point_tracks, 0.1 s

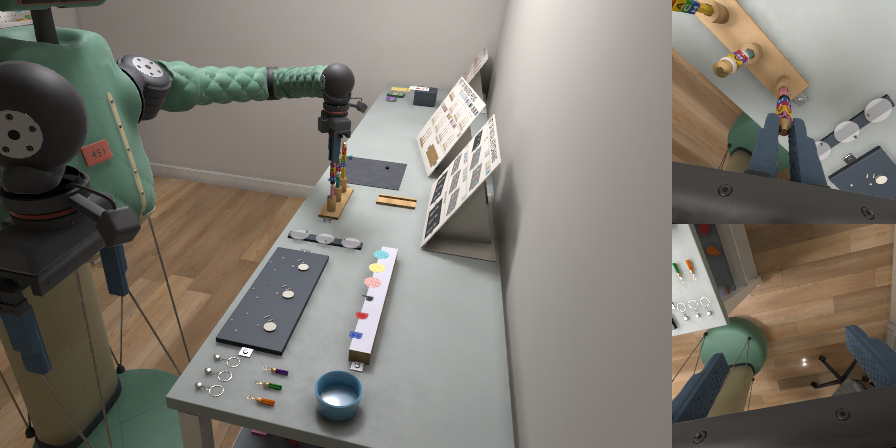R -259 96 495, -5 87 49, -23 46 -86, 110. L -6 -184 1345, -5 87 48, 35 47 -81, 11. Base. Camera 1526, 4 -87 -48
0: (52.2, 213.5, 0.436)
1: (119.0, 281.3, 0.550)
2: (31.4, 363.0, 0.439)
10: (334.8, 113.8, 1.287)
11: (334.8, 158.5, 1.333)
12: (330.9, 154.5, 1.358)
base: (0.000, 0.000, 0.000)

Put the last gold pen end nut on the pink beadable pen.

10: (335.1, 113.9, 1.287)
11: (332.4, 158.3, 1.333)
12: (333.6, 154.7, 1.357)
